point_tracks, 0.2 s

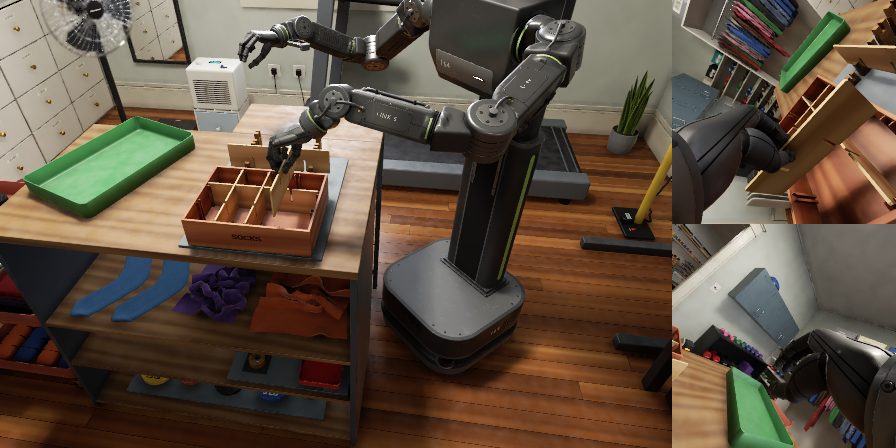R -248 -457 1342, -55 84 2, -48 -30 -82, 20, tips 12 23 104, 20 55 105, 6 56 105, -9 34 55, -18 33 50. L -119 -123 1056, -18 86 48, 97 22 -2, 0, tips 12 -32 104, 19 -43 105, 5 -43 105, -9 -36 47, -19 -35 43. Base. Camera 1320, -2 -77 -64
0: (270.1, 24.2, 1.340)
1: (251.3, 64.3, 1.359)
2: (242.3, 56.2, 1.326)
3: (0.012, 0.023, 0.104)
4: (0.020, 0.055, 0.105)
5: (0.006, 0.056, 0.105)
6: (-0.009, 0.034, 0.055)
7: (-0.018, 0.033, 0.050)
10: (288.7, 115.0, 0.998)
11: (285.7, 168.4, 1.056)
12: (276.9, 166.4, 1.056)
13: (0.012, -0.032, 0.104)
14: (0.019, -0.043, 0.105)
15: (0.005, -0.043, 0.105)
16: (-0.009, -0.036, 0.047)
17: (-0.019, -0.035, 0.043)
base: (0.000, 0.000, 0.000)

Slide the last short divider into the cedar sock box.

0: (270.2, 24.2, 1.340)
1: (251.3, 64.3, 1.359)
2: (242.3, 56.1, 1.326)
7: (-0.018, 0.032, 0.051)
10: (289.7, 121.6, 1.009)
11: (287.0, 174.2, 1.066)
12: (278.3, 172.3, 1.067)
13: (0.017, -0.061, 0.090)
14: (0.015, -0.026, 0.097)
15: (0.004, -0.030, 0.096)
16: (-0.009, -0.036, 0.046)
17: (-0.018, -0.035, 0.043)
